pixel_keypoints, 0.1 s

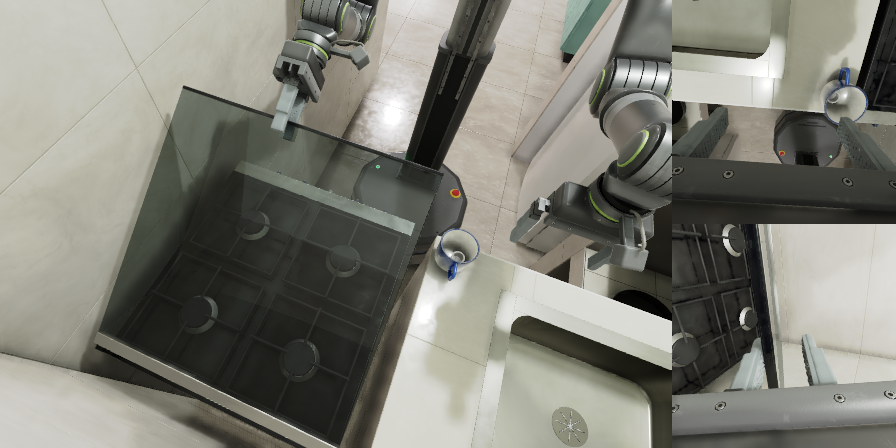R -88 -160 600, -33 94 0, -15 -5 -99, 35. L 343 37 563, -4 49 87, -92 -35 16, 110. Camera 748, 4 -49 -87

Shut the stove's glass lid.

R478276589459374579453362594 L770473500675512500760556500
